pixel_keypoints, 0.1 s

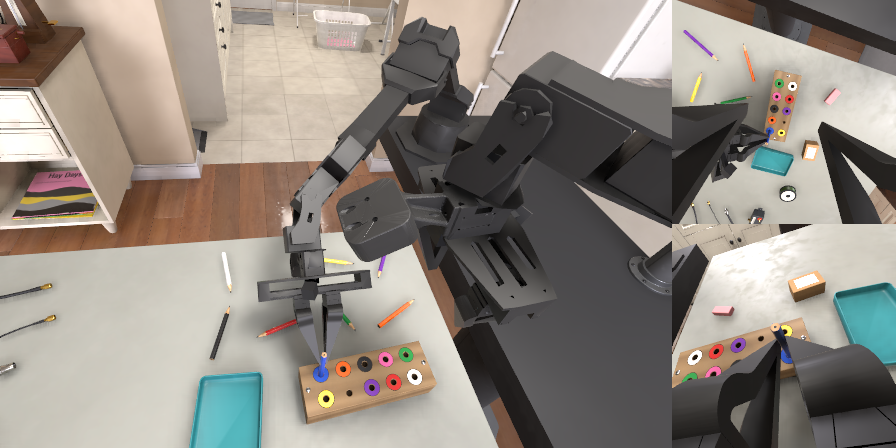R -19 171 441, 10 99 -12, -97 8 -21, 6. L 111 67 341, -3 68 73, 21 72 -66, 66. Camera 1315, 10 -68 -73

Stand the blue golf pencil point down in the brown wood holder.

R476556501506686509463697493 L649468500626655500591547500
